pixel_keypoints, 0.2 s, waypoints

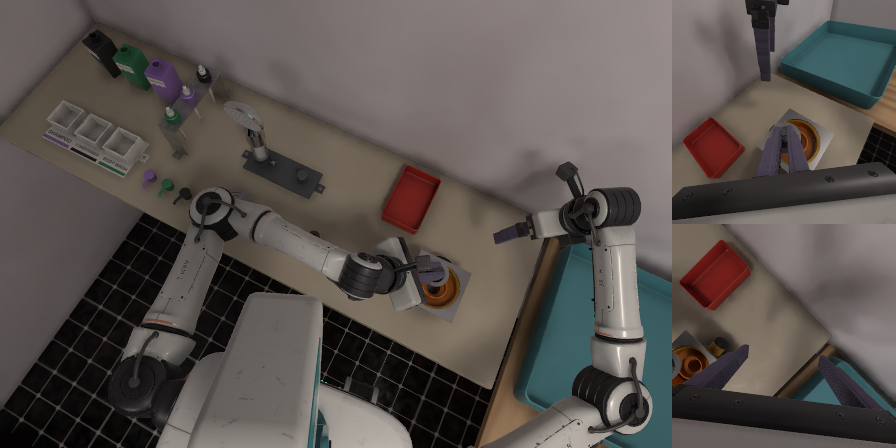R 423 20 910, -5 18 98, 99 -15 8, 128. L 211 100 879, 66 6 75, 29 90 -32, 11. Camera 992, 1 -35 -94

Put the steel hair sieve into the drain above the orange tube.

R722497500 L572581508605591505601574503
